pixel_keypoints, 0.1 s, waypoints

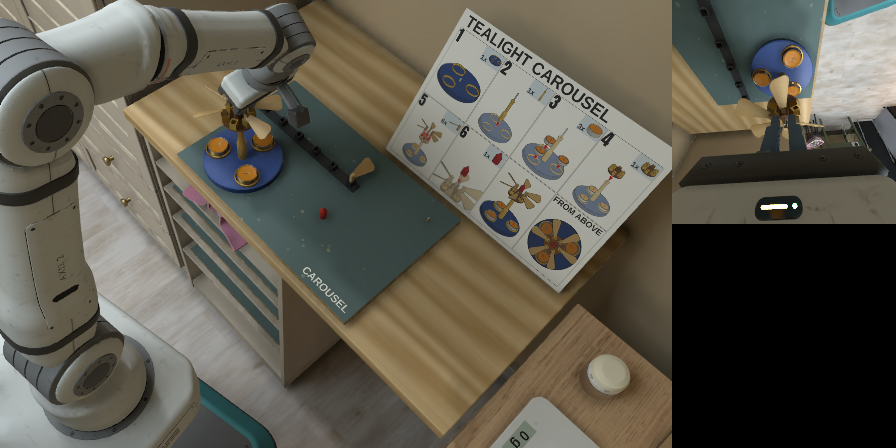R -150 -197 990, -36 20 91, -72 57 -41, 11. Camera 938, 7 -52 -85

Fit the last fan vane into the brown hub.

R439260487424304486410319485
